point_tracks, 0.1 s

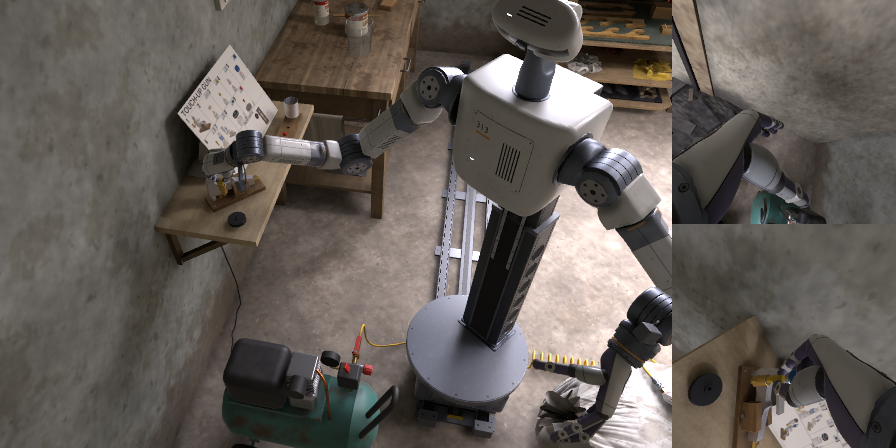R -341 -133 1555, -6 29 95, -100 -2 -5, 0, tips 16 36 124, 16 57 126, 7 45 62, -10 43 56, -22 42 51. L 357 295 882, -86 26 43, -16 -95 25, 96, tips 15 12 123, 21 -106 124, 4 -106 125, -13 -107 122, -28 -104 102. Base. Camera 1215, -3 -67 -74
0: (212.8, 161.4, 1.441)
1: (222.9, 178.0, 1.556)
2: (216.0, 177.8, 1.555)
3: (0.016, 0.036, 0.124)
4: (0.016, 0.057, 0.126)
5: (0.007, 0.045, 0.062)
6: (-0.010, 0.043, 0.056)
7: (-0.022, 0.042, 0.051)
10: (627.0, 390.3, 0.830)
11: (539.0, 363.7, 0.896)
12: (557.3, 435.7, 0.867)
13: (0.015, 0.012, 0.123)
14: (0.021, -0.106, 0.124)
15: (0.004, -0.106, 0.125)
16: (-0.013, -0.107, 0.122)
17: (-0.028, -0.104, 0.102)
base: (0.000, 0.000, 0.000)

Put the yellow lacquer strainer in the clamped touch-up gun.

0: (213.3, 163.3, 1.446)
1: (223.3, 179.7, 1.561)
2: (216.5, 179.5, 1.560)
3: (0.018, 0.047, 0.120)
4: (0.018, 0.047, 0.122)
6: (-0.011, 0.042, 0.056)
10: (627.0, 390.2, 0.830)
11: (538.9, 363.7, 0.896)
12: (557.3, 435.6, 0.867)
